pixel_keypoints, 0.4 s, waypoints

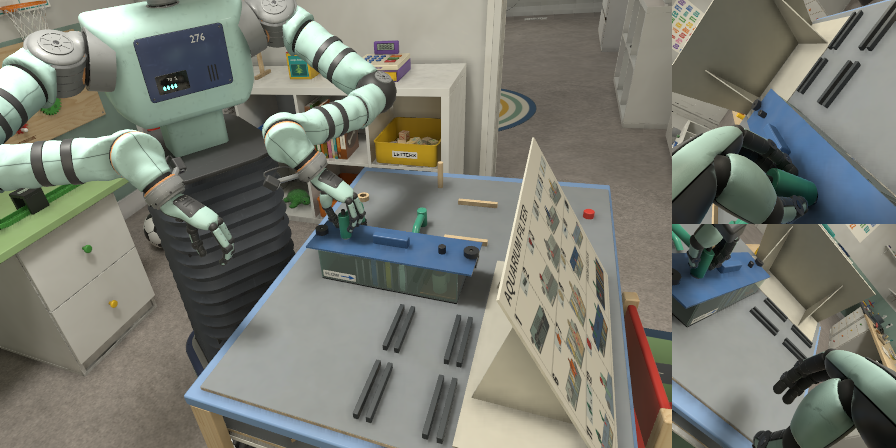R -208 51 809, 11 84 53, 88 17 -45, 37, tips 12 14 104, 20 64 105, 5 64 105. L 16 1 931, 17 80 58, -89 -13 43, 16, tips 11 -25 104, 20 -54 105, 5 -53 105. Base. Camera 1364, -11 -84 -52

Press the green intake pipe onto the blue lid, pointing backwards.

R359451500366539499390548501t500500500i500500500m500501500 L496411492496489495518493490t500507500i500493500m500492500 B500500500
